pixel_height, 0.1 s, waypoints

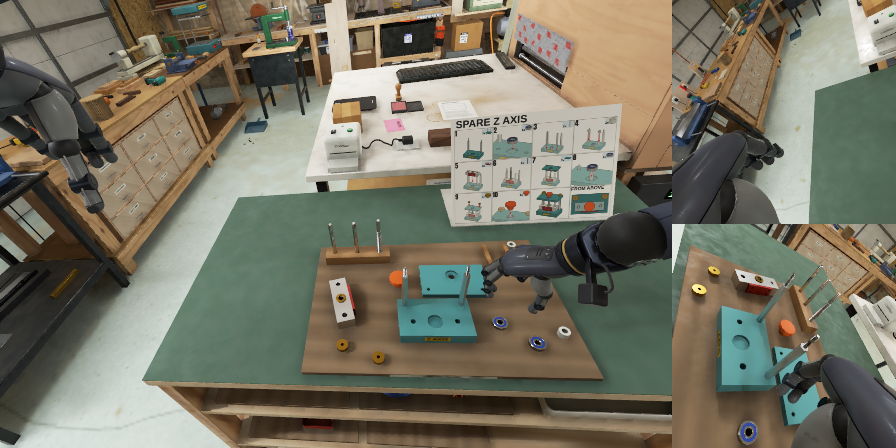R 267 536 362, 0 100 -1, -77 0 64, 58, tips 15 11 124, 24 83 125, 6 83 125, -10 40 66, -22 39 59. L -286 149 300, 0 100 0, 44 0 -90, 96, tips 15 12 123, 21 -106 124, 4 -106 125, -13 -107 122, -28 -104 102. Base. Camera 646, -9 64 76, 99 13 0

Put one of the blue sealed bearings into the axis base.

R506311064500500500501t500500500i500499500m500500500r500500500l501500500 L096174498 B500500501
